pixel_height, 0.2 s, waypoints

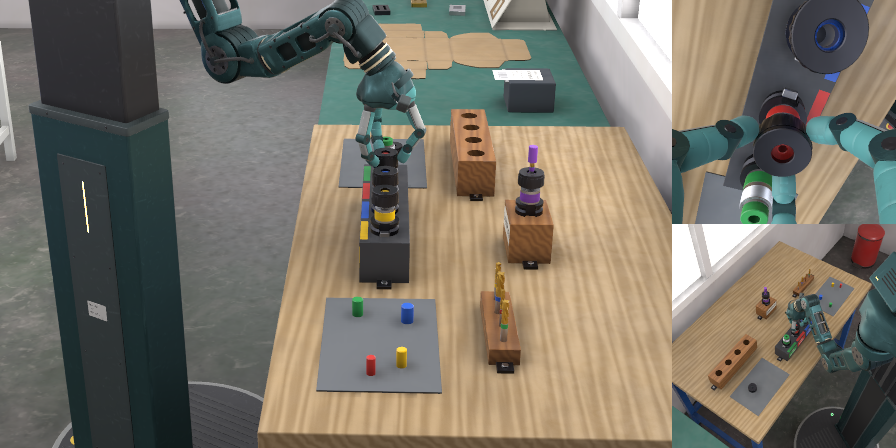R 78 707 1792, 0 100 0, -97 0 24, 40, tips 0 -29 151, 24 14 152, -25 14 152. Base. Camera 849, 0 42 91, 100 1 0

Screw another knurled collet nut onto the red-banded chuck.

R384153142500448501499t500500500i499499499m500499500 B500500500
